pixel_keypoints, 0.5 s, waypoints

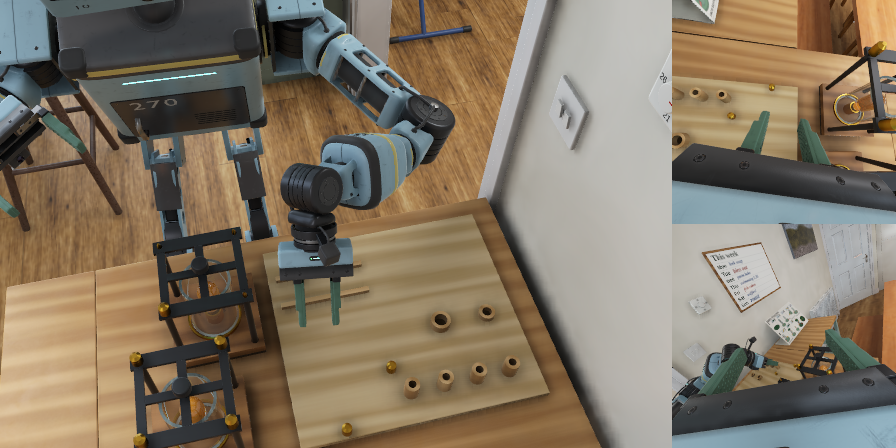R -390 -65 903, 77 54 -32, -63 73 -28, 110. L -27 146 1064, 5 96 29, -100 6 -4, 40. Base. Camera 1134, -1 -59 -81

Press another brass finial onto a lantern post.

R155359500 L544584568538689563572675569 B500500500
